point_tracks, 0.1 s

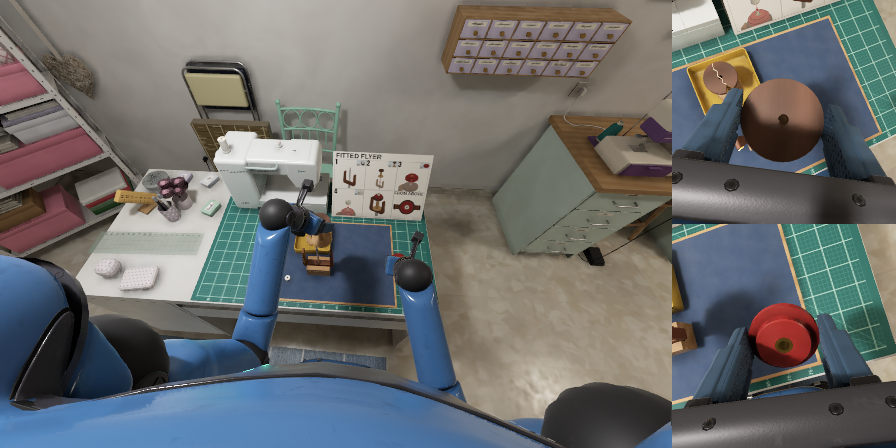R 193 120 774, 10 3 99, 98 15 -11, 57. L -50 -9 760, 35 4 93, 82 48 -33, 69. Base. Camera 977, 0 -56 -83
0: (404.4, 267.8, 0.655)
1: (385.2, 259.8, 0.778)
2: (410.5, 264.0, 0.770)
10: (299.0, 217.6, 0.648)
11: (330.2, 227.2, 0.746)
12: (306.9, 213.3, 0.775)
base: (0.000, 0.000, 0.000)

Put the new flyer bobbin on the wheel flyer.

0: (404.4, 267.8, 0.654)
1: (386.8, 260.1, 0.777)
2: (408.8, 263.8, 0.770)
10: (292.9, 221.7, 0.652)
11: (322.9, 229.3, 0.753)
12: (302.0, 217.5, 0.777)
